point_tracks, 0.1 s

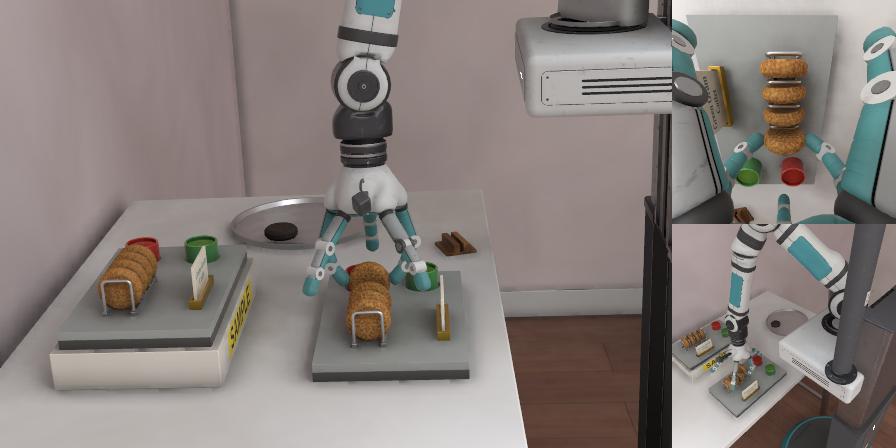R 43 68 1462, 5 97 22, -53 -16 83, 158, tips 0 -119 127, 110 -36 131, 21 29 147, -69 94 130, -32 -11 147. Base. Camera 617, -6 -95 -32
0: (364.1, 184.9, 1.435)
1: (408.0, 289.6, 1.388)
2: (332.4, 262.0, 1.536)
3: (0.000, -0.119, 0.127)
4: (0.110, -0.036, 0.131)
5: (0.021, 0.029, 0.147)
6: (-0.069, 0.094, 0.130)
7: (-0.032, -0.011, 0.147)
base: (0.000, 0.000, 0.000)

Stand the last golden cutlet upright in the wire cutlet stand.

0: (364.6, 194.4, 1.439)
1: (408.3, 299.1, 1.391)
2: (332.7, 270.7, 1.540)
3: (0.000, -0.119, 0.128)
4: (0.111, -0.036, 0.129)
5: (0.017, 0.026, 0.146)
6: (-0.068, 0.094, 0.130)
7: (-0.028, -0.008, 0.146)
